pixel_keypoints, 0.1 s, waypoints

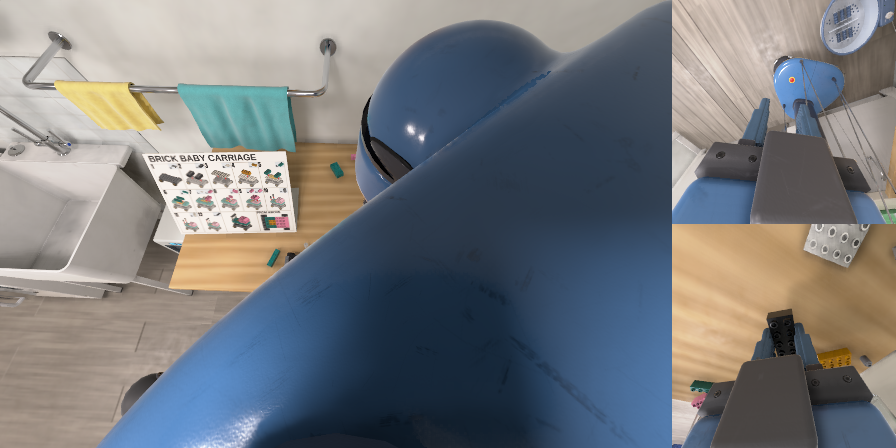R 154 -142 905, 1 40 91, 79 -56 24, 31. L -328 398 627, 0 41 91, 60 -73 33, 40. Base. Head -53 66. Camera 825, 0 -41 -91

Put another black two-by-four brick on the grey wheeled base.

R515432473511461481515458471 L348740501 B500500500 E504498
